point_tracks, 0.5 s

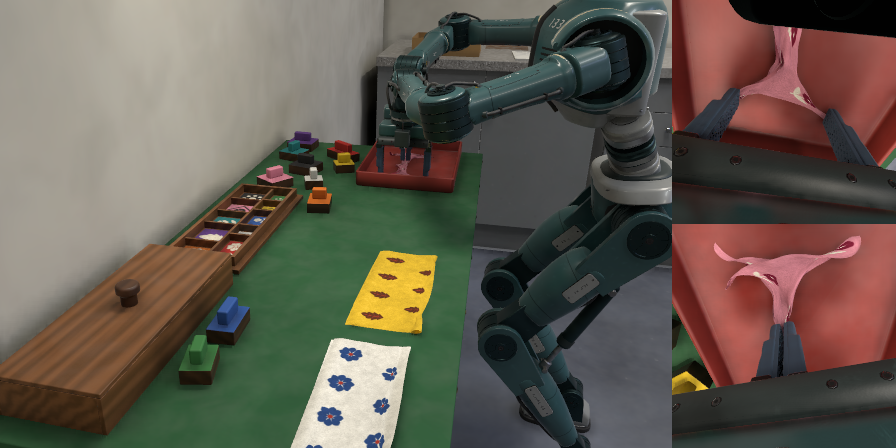R 171 -170 1555, 0 92 39, 99 5 -11, 2. L 154 -114 1452, 0 92 40, 97 11 -24, 93. Base. Camera 490, 0 -92 -40
0: (406.8, 105.7, 1.508)
1: (400.1, 153.9, 1.556)
2: (409.1, 154.2, 1.554)
10: (404.3, 122.4, 1.404)
11: (426.4, 175.7, 1.439)
12: (377.7, 171.4, 1.465)
base: (0.000, 0.000, 0.000)

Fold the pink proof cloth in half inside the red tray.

0: (405.9, 106.2, 1.508)
1: (398.7, 154.4, 1.557)
2: (409.1, 154.8, 1.554)
10: (404.4, 132.2, 1.411)
11: (427.2, 184.9, 1.445)
12: (378.3, 180.9, 1.472)
